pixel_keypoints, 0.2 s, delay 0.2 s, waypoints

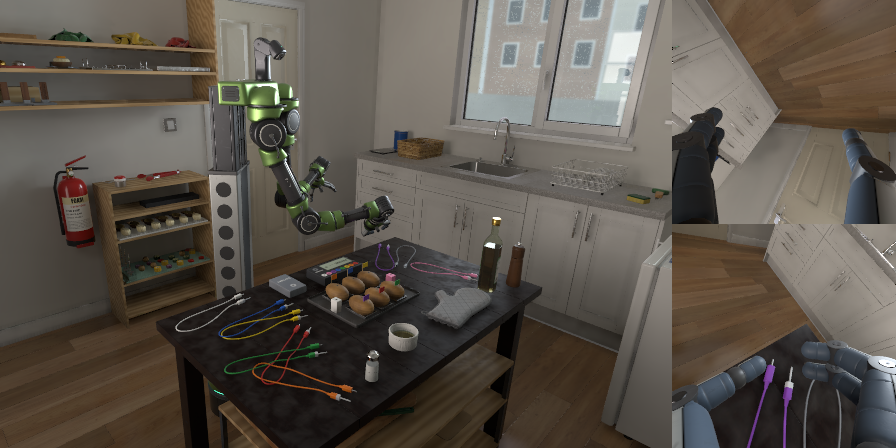R 196 27 2119, 24 28 93, 85 -52 -6, 34, tips 0 -26 130, 12 25 131, -12 25 131. L -78 -173 2620, 28 54 79, -90 43 3, 126, tips 0 75 145, 12 -74 147, -12 -74 147. Base. Camera 1549, 2 -95 -32

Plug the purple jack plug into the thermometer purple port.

R541503511535520508546513512t500500500i500499499m500499499 L479436500 B500500500
